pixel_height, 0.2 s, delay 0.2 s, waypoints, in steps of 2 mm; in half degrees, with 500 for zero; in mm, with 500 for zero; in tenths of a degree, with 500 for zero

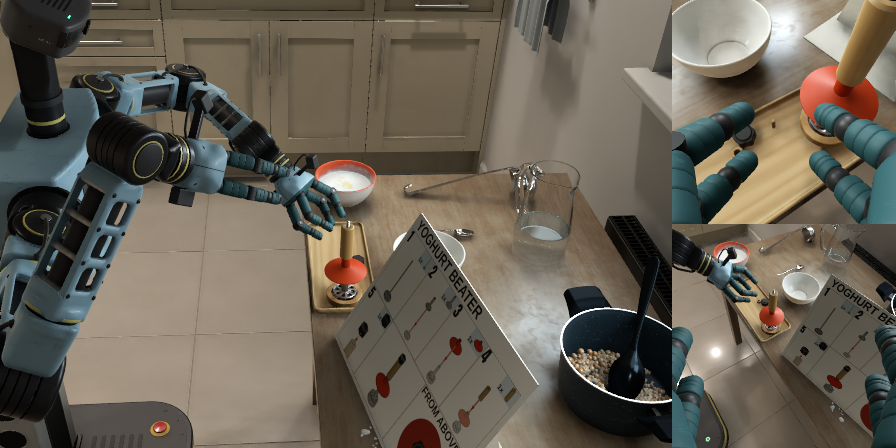R -116 563 907, 46 57 68, 86 -11 -49, 112, tips 19 -66 131, 19 66 131, -19 66 131, -19 -66 131. L 15 901 1281, 70 61 -36, -45 -1 -89, 37, tips 19 27 131, 19 -26 131, -19 -26 131, -19 26 131. Base. Camera 1778, 2 58 82, 100 -3 0

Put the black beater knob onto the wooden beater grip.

R237175608500500500500 L342235410501493500501t500499500i500500500m500500500r500500500 B500499500
